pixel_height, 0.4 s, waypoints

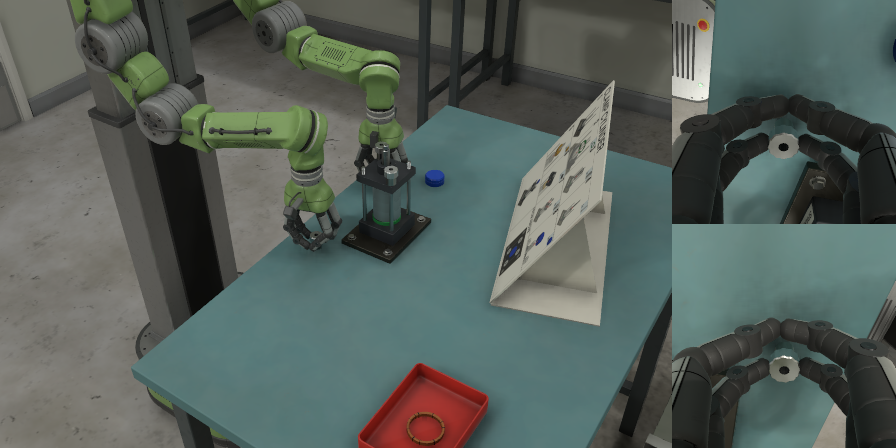R -94 903 1130, 0 100 0, -93 0 38, 0, tips 19 -8 143, 18 5 141, -18 18 146, -18 -18 146. L 55 904 1348, 0 100 0, 92 0 -38, 0, tips 18 9 142, 18 -4 141, -18 -18 146, -18 18 146. Base. Camera 935, -3 61 79, 100 5 0

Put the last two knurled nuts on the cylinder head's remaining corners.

R312237036501501499500t500503499i500495498m500482494r500518493 L381174035500500500500t500499499i500503499m500519492r500481492 B500500500
